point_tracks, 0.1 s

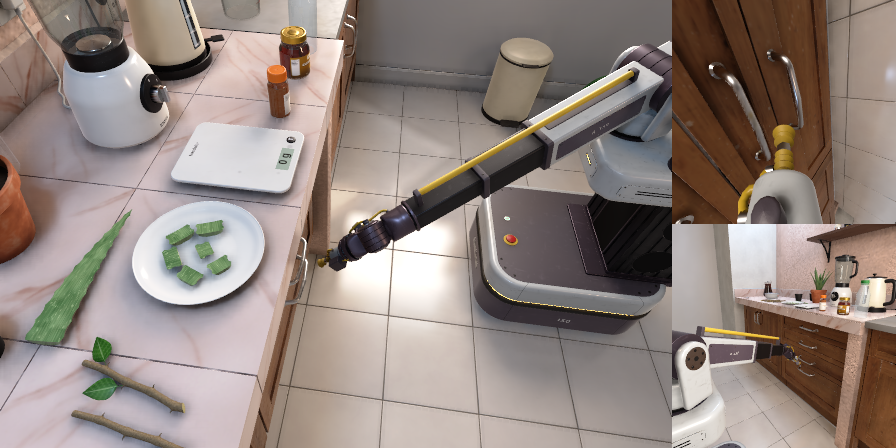R -41 106 1169, -69 39 61, 71 52 47, 40. Camera 1424, 2 -64 -77
0: (351.6, 246.5, 1.095)
1: (311.6, 256.9, 1.155)
2: (327.8, 267.6, 1.183)

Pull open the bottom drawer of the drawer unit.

0: (338.7, 252.4, 1.125)
1: (300.4, 262.6, 1.184)
2: (316.5, 273.1, 1.212)
